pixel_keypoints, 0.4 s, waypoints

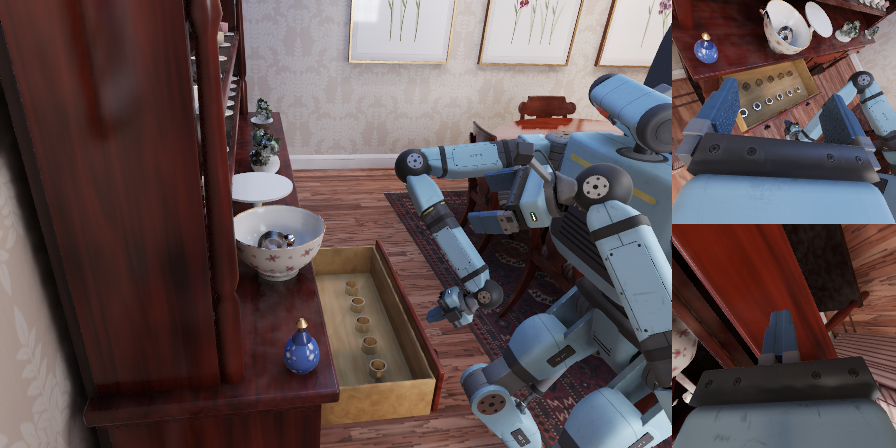R 271 260 1339, -74 43 52, 58 80 15, 0. L 255 -38 801, -75 7 66, 44 -69 58, 94. Camera 931, 4 -89 -46

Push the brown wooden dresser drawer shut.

R625630512586647510589656511 L724453500
